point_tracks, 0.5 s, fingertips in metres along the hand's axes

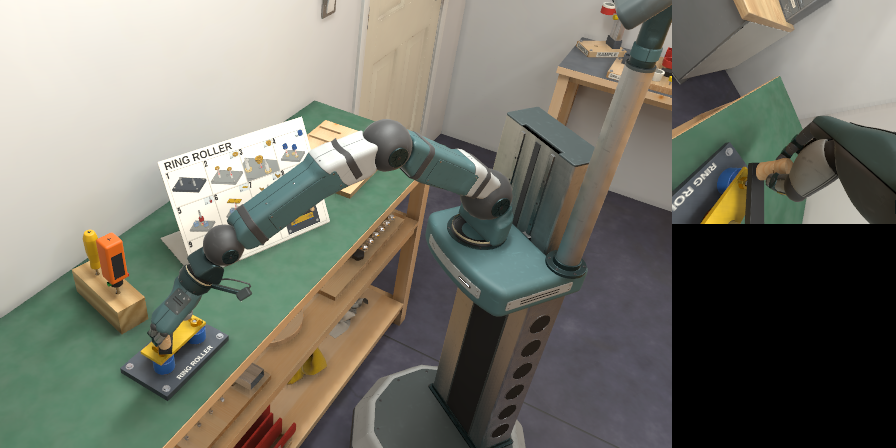R -338 218 1281, -40 53 75, -54 53 -66, 8, tips 16 30 124, 17 61 126, 7 45 63. Base. Camera 1133, 7 -78 -62
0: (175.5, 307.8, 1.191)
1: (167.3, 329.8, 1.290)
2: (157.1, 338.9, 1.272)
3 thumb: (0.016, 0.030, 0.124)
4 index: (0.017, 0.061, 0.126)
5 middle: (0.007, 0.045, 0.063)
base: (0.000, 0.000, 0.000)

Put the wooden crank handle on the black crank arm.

0: (195.8, 303.2, 1.208)
1: (183.0, 327.6, 1.302)
2: (175.8, 333.7, 1.289)
3 thumb: (0.019, 0.054, 0.115)
4 index: (0.020, 0.036, 0.115)
